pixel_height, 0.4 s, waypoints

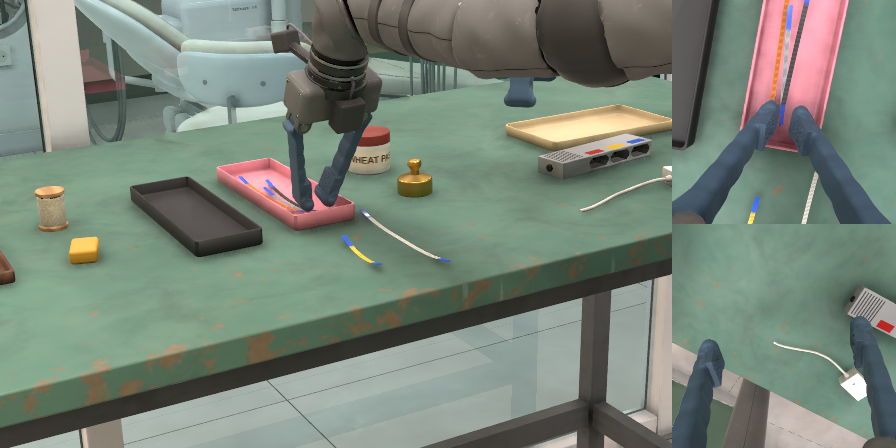R 218 284 1288, 0 100 0, 34 0 94, 124. L -39 397 1247, -18 93 32, 87 0 50, 12. Camera 429, -1 33 94, 100 4 0

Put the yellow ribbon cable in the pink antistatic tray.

R530083144 L328173068491503495513
